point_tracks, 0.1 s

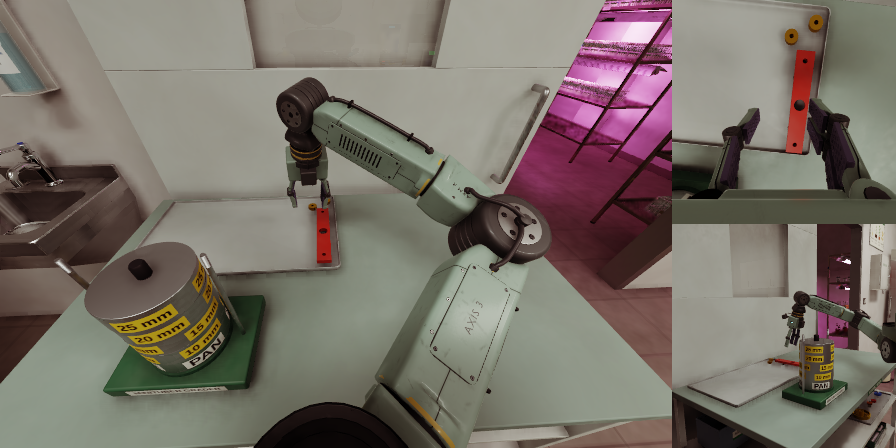R -68 -62 608, -5 57 82, 99 -9 13, 62. Base. Head -3 40. Camera 488, 0 -77 -64
0: (306.0, 162.0, 0.509)
1: (291.9, 200.0, 0.602)
2: (324.1, 197.4, 0.613)
base: (0.000, 0.000, 0.000)
head: (-0.050, 0.699)

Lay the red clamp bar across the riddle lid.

0: (315.0, 163.7, 0.549)
1: (301.9, 199.8, 0.643)
2: (332.2, 198.2, 0.648)
head: (-0.052, 0.698)
